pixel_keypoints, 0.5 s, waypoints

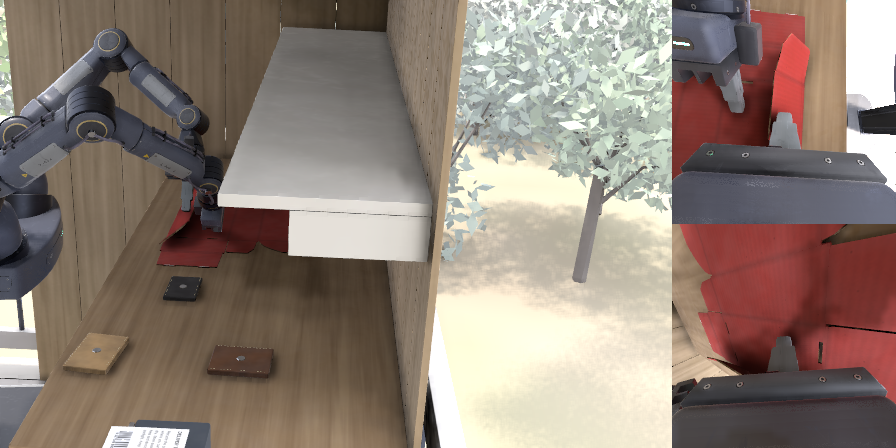R -294 7 2110, -3 53 85, -3 85 -53, 0. L -373 -43 2119, -4 98 -19, -100 -5 -2, 0. Base. Camera 836, 5 -92 -38

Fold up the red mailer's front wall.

R377470502381506502380516502 L335372507333443515344441520 B500500500
